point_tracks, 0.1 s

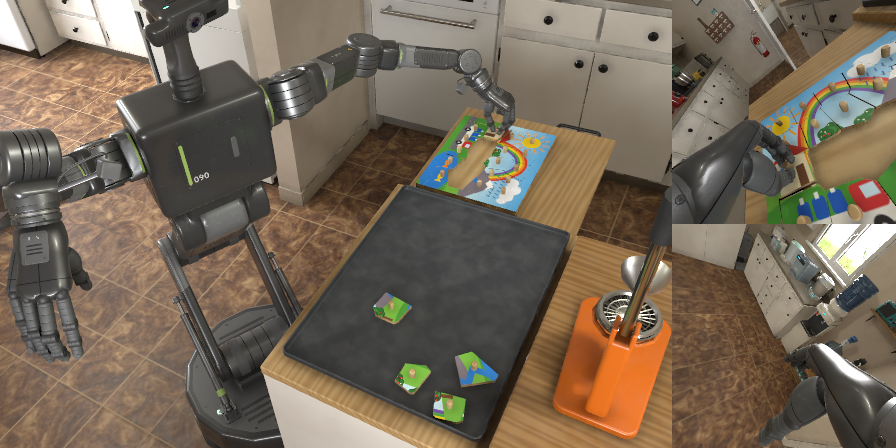R -347 124 851, 8 73 68, 14 67 -73, 96, tips 15 -12 123, 21 106 124, 4 106 125, -13 107 122, -28 104 102. L 473 -278 1840, 11 74 66, -89 -21 39, 5, tips 15 -34 124, 23 -53 126, 6 -55 125, -10 -42 58, -22 -41 52. Base. Camera 1102, -8 -73 -68
0: (42.5, 253.0, 0.770)
1: (84.5, 282.9, 0.894)
2: (70.8, 349.7, 0.809)
3: (0.015, -0.012, 0.123)
4: (0.021, 0.106, 0.124)
5: (0.004, 0.106, 0.125)
6: (-0.013, 0.107, 0.122)
7: (-0.028, 0.104, 0.102)
10: (499.4, 91.6, 1.760)
11: (492.8, 127.1, 1.844)
12: (501.2, 128.4, 1.835)
13: (0.015, -0.034, 0.124)
14: (0.023, -0.053, 0.126)
15: (0.006, -0.055, 0.125)
16: (-0.010, -0.042, 0.058)
17: (-0.022, -0.041, 0.052)
base: (0.000, 0.000, 0.000)

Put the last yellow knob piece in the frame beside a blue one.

0: (42.6, 253.1, 0.769)
1: (84.6, 282.8, 0.894)
2: (71.0, 349.7, 0.809)
10: (499.4, 92.6, 1.763)
11: (493.6, 128.1, 1.846)
12: (500.4, 129.1, 1.838)
13: (0.015, -0.041, 0.122)
14: (0.022, -0.050, 0.124)
15: (0.006, -0.052, 0.124)
16: (-0.011, -0.042, 0.058)
